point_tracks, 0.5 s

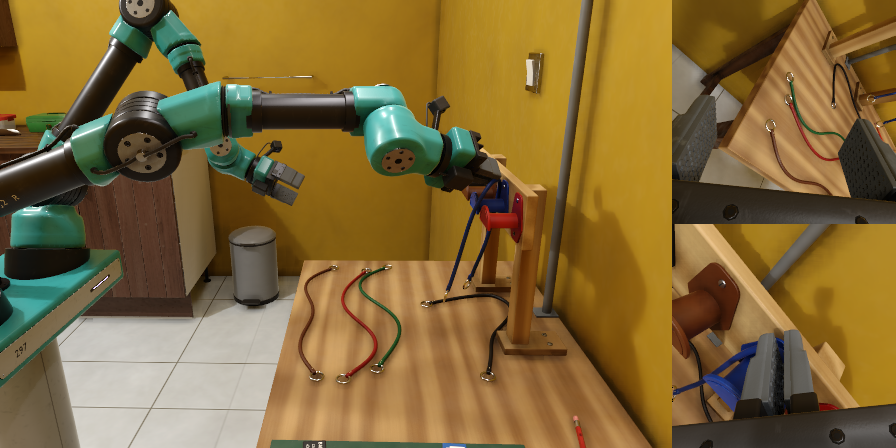R 254 -89 871, 89 18 42, 45 -52 -73, 5. L -105 -86 1305, 90 44 5, 22 -35 -91, 94. Camera 514, -1 -94 -33
0: (429.1, 152.5, 0.820)
1: (482.7, 174.3, 0.880)
2: (492.8, 165.3, 0.861)
10: (249.7, 167.0, 1.299)
11: (296.7, 178.8, 1.253)
12: (289.8, 197.6, 1.356)

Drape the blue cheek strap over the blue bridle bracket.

0: (430.0, 161.2, 0.829)
1: (481.0, 184.0, 0.893)
2: (495.5, 171.3, 0.866)
10: (249.7, 167.0, 1.299)
11: (296.7, 178.8, 1.253)
12: (289.8, 197.6, 1.357)
